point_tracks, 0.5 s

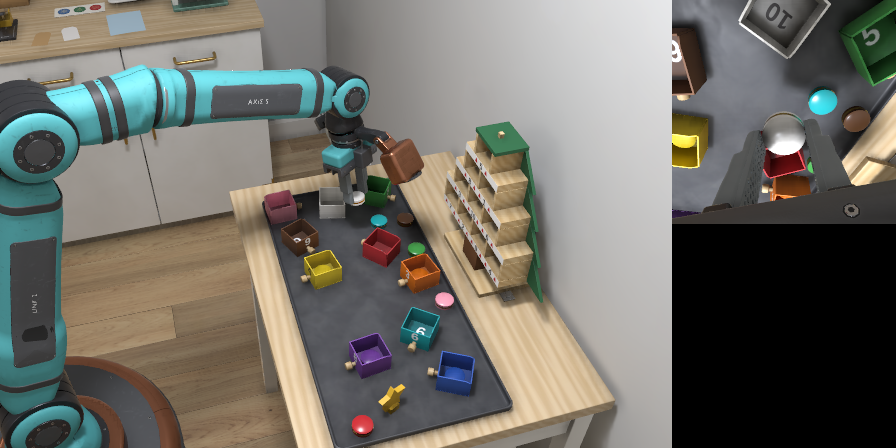R 39 -64 1451, 14 80 59, 64 -52 56, 34. Camera 1050, -1 -73 -68
0: (346.9, 140.1, 1.381)
1: (346.1, 198.1, 1.436)
2: (362.7, 184.8, 1.467)

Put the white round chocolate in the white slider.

0: (321.9, 135.1, 1.460)
1: (323.7, 190.5, 1.514)
2: (339.1, 178.7, 1.543)
